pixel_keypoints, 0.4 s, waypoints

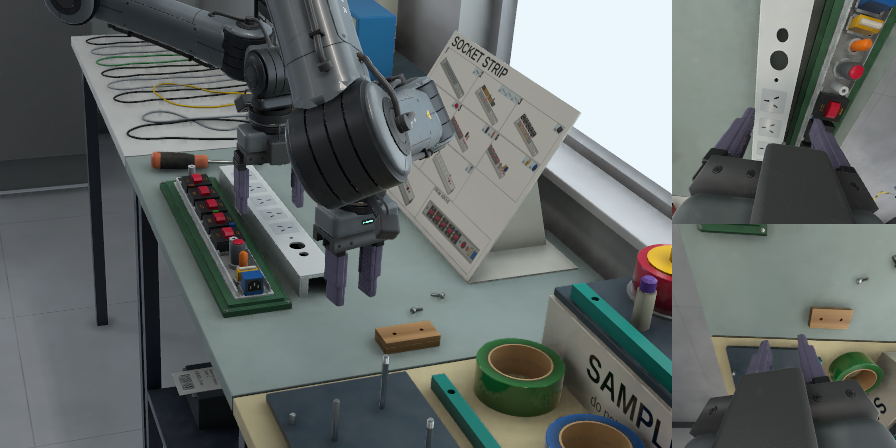R 20 83 1367, -5 89 45, 84 -21 50, 39. L -102 -36 1655, -5 90 43, -93 12 -34, 80. Base. Camera 786, 5 -90 -44

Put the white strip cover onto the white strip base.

R520469500 L439358527408468527467457527 B500500500
